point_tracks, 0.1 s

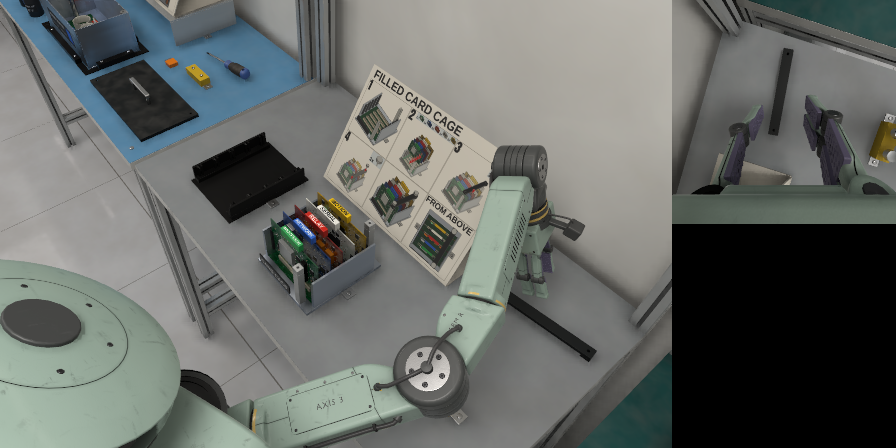R 375 95 1027, 34 76 56, -56 64 -53, 52. Base. Camera 989, 0 -65 -76
0: (530.7, 225.5, 0.960)
1: (547.4, 261.7, 1.046)
2: (532.9, 288.9, 1.008)
base: (0.000, 0.000, 0.000)

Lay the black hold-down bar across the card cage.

0: (544.8, 238.4, 0.979)
1: (559.5, 276.4, 1.062)
2: (541.4, 301.1, 1.026)
